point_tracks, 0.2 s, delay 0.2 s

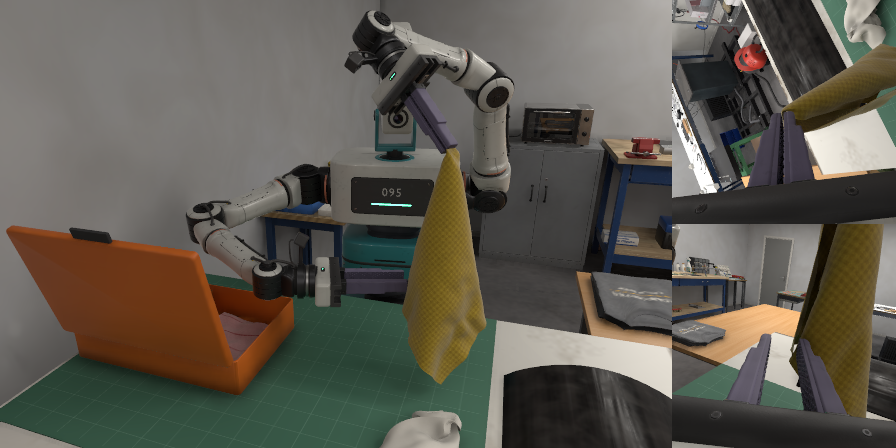R 125 113 968, 100 0 4, 4 34 -94, 31. L 187 -136 825, 46 84 -29, -49 51 70, 2. Base. Camera 629, -1 -94 -34
0: (337.7, 279.7, 0.963)
1: (396.2, 274.1, 0.992)
2: (400.2, 285.7, 0.944)
10: (409.7, 89.0, 0.861)
11: (441.1, 146.9, 0.833)
12: (449.7, 138.6, 0.818)
base: (0.000, 0.000, 0.000)

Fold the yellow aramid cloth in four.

0: (344.3, 277.7, 0.971)
1: (402.1, 272.2, 1.000)
2: (406.4, 283.6, 0.952)
10: (409.6, 89.0, 0.861)
11: (440.4, 147.6, 0.835)
12: (450.3, 138.0, 0.817)
